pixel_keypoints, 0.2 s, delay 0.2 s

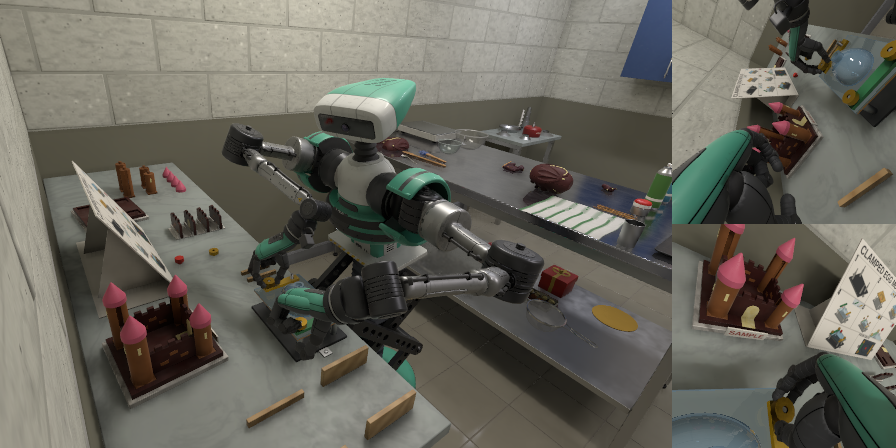R -165 144 963, -8 89 46, -100 -4 -8, 19, tips 7 31 123, 24 61 125, 4 67 125, -10 40 57, -21 41 52. L -79 199 645, -46 84 28, 61 53 -59, 16, tips 17 -26 107, 17 -69 108, 6 -44 74, -10 -40 66, -21 -39 60. Base. Camera 658, 7 -89 -45

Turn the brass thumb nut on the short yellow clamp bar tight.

R433521499437585497429582502t517539480i497483493m501477489r500502499l500501499 L484589501457685503447666498t500501500i500500500m500500500r500500500l500500499
